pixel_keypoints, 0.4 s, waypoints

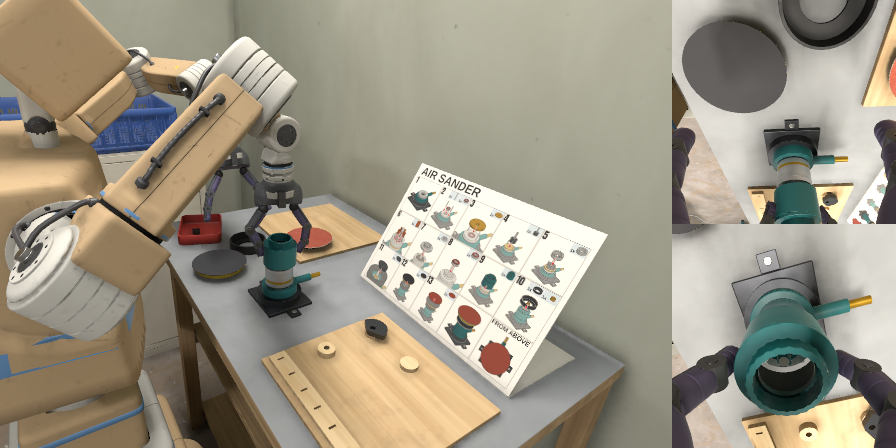R -115 49 859, -4 92 40, 96 -8 28, 62, tips 0 -38 146, 0 40 146. L -230 -33 991, 14 98 13, 83 -19 52, 126, tips 0 75 146, 0 -74 147. Base. Camera 524, 5 -91 -41

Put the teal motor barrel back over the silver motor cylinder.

R441456504426541506458536501t500512498i500481497 L393402500t500500500i500500500 B500500500
